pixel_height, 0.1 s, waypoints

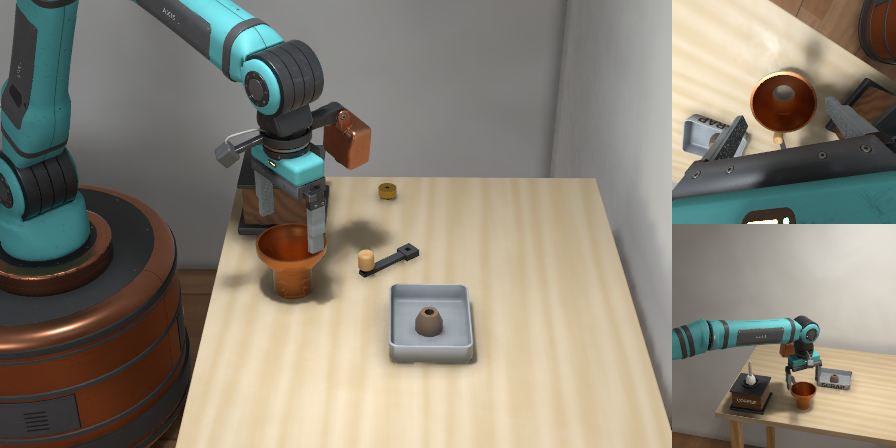R -79 830 1290, 0 100 0, -60 0 80, 110. Camera 939, -1 54 84, 100 2 0

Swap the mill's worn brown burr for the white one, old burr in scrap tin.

R290229100499500500500
